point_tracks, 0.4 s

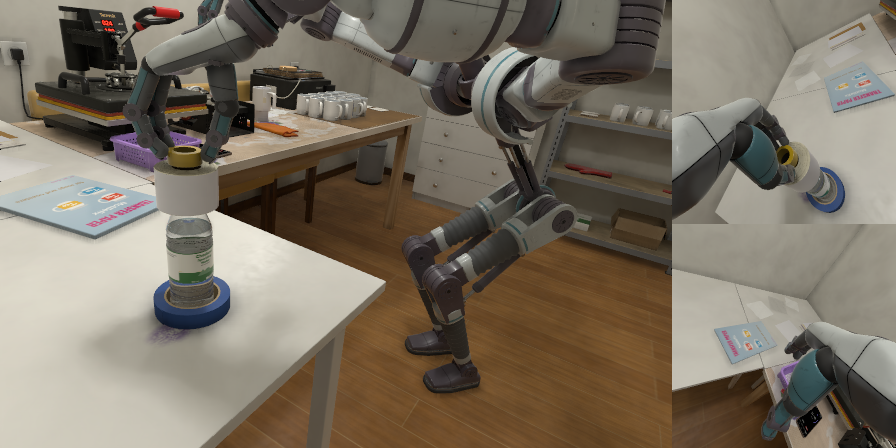R -233 -443 994, -10 91 41, -97 -1 -23, 119, tips 21 -14 152, 30 130 154, 6 130 155. L -197 -105 554, -19 89 40, 98 16 10, 36, tips 21 -30 153, 30 -86 154, 6 -86 154. Camera 410, 10 -91 -41
0: (236.7, -22.8, 0.945)
1: (266.2, 38.5, 1.010)
2: (205.7, 32.2, 0.978)
3: (0.021, -0.014, 0.152)
4: (0.030, 0.130, 0.154)
5: (0.006, 0.130, 0.155)
10: (190.0, 46.8, 0.506)
11: (206.9, 147.5, 0.557)
12: (164.0, 139.8, 0.552)
13: (0.021, -0.030, 0.153)
14: (0.030, -0.086, 0.154)
15: (0.006, -0.086, 0.154)

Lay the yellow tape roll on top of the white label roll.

0: (236.8, -22.7, 0.945)
1: (266.2, 38.6, 1.010)
2: (205.8, 32.2, 0.979)
10: (190.0, 51.2, 0.508)
11: (201.4, 150.0, 0.559)
12: (169.7, 144.4, 0.555)
13: (0.022, -0.040, 0.151)
14: (0.030, -0.080, 0.153)
15: (0.006, -0.082, 0.153)
